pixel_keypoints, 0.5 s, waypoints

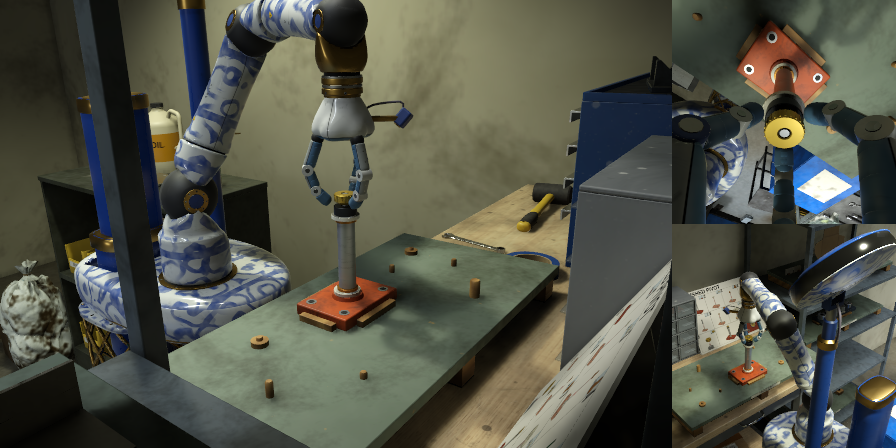R 13 -44 871, 3 95 31, -48 28 -83, 40, tips 0 -28 147, 24 14 146, -24 14 147. Base. Camera 477, -3 -95 -31

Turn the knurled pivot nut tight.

R505337499496449500520461498t500500500i501500500m500500500
